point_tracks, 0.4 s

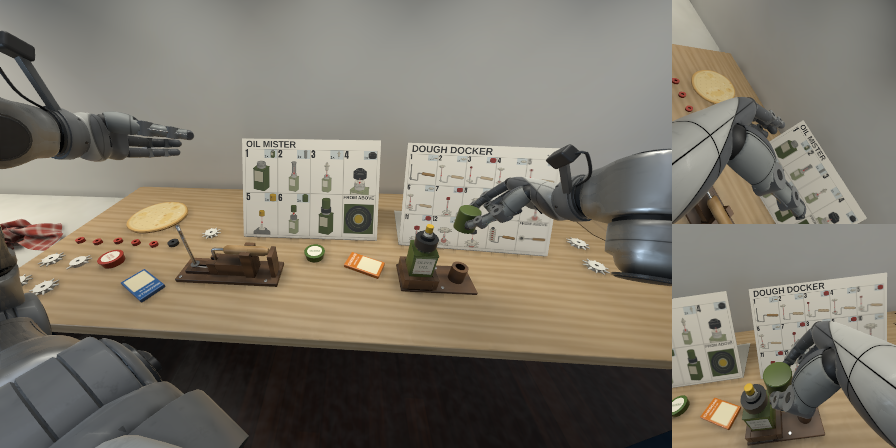R 273 -15 489, -59 46 66, 41 -54 74, 20, tips 15 26 134, 17 76 135, 7 49 67, -11 46 60. L -298 -169 460, 75 -17 64, 66 15 -74, 104, tips 9 10 133, 25 -112 135, 6 -113 135, -11 -113 131. Base. Camera 494, 0 -81 -59
0: (539.5, 181.2, 0.409)
1: (470.8, 220.8, 0.474)
2: (470.9, 210.5, 0.504)
3: (0.015, 0.026, 0.134)
4: (0.017, 0.076, 0.135)
5: (0.007, 0.049, 0.067)
6: (-0.011, 0.046, 0.060)
10: (88.2, 128.5, 0.383)
11: (183.8, 129.2, 0.415)
12: (171.5, 137.4, 0.506)
13: (0.009, 0.010, 0.133)
14: (0.025, -0.112, 0.135)
15: (0.006, -0.113, 0.135)
16: (-0.011, -0.113, 0.131)
base: (0.000, 0.000, 0.000)

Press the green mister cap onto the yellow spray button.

0: (512.4, 175.5, 0.434)
1: (450.8, 213.7, 0.495)
2: (451.2, 208.9, 0.515)
3: (0.018, 0.053, 0.126)
4: (0.020, 0.049, 0.126)
5: (0.007, 0.049, 0.068)
10: (88.2, 128.7, 0.383)
11: (183.7, 129.3, 0.415)
12: (171.5, 137.4, 0.506)
